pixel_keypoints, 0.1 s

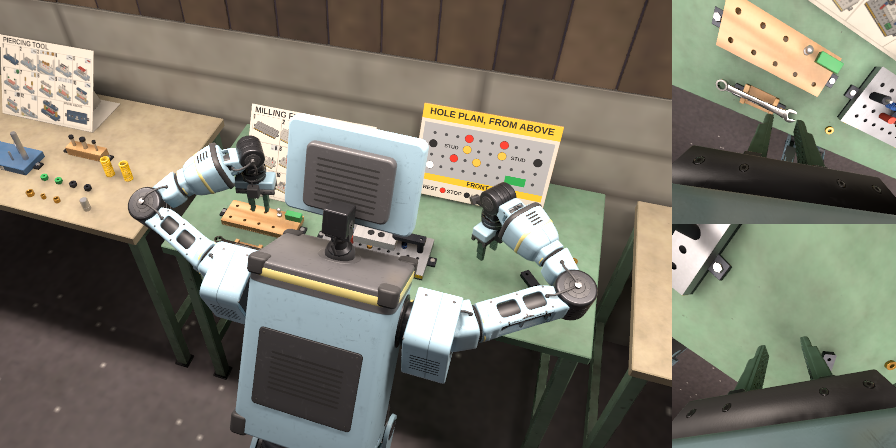R 429 76 1780, 4 68 73, 76 -50 42, 46. L -222 -50 1838, 4 68 73, 99 5 -10, 30. Base. Camera 1468, -4 -68 -73

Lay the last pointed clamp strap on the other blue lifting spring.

R674507498658557499675541496 L418428500 B500500500
